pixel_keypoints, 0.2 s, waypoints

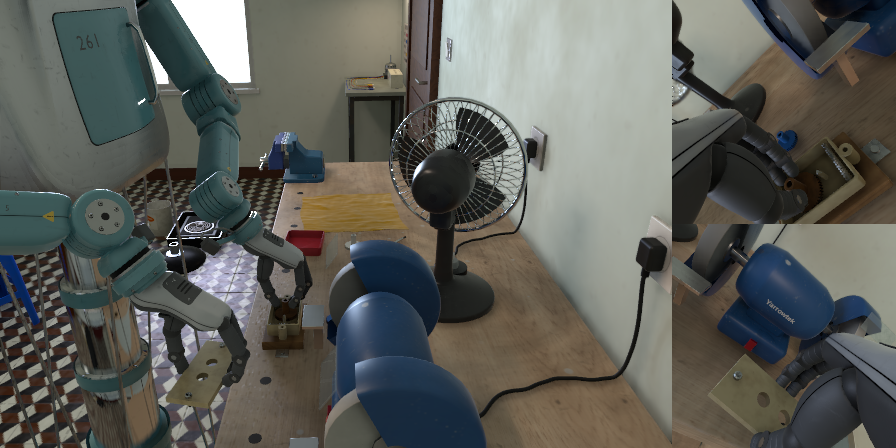R -161 181 687, 2 91 40, 98 7 -21, 49, tips 15 13 124, 21 77 125, 5 77 125. L -92 136 983, 2 92 40, -100 3 -2, 15, tips 16 -31 124, 21 -60 125, 4 -62 125. Base. Camera 577, -2 -91 -41

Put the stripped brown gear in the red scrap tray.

R360590501353708499392717503t501519497i499488498m499493499 L444521499442611500455611500t499495500i500508500m500507500 B500500500
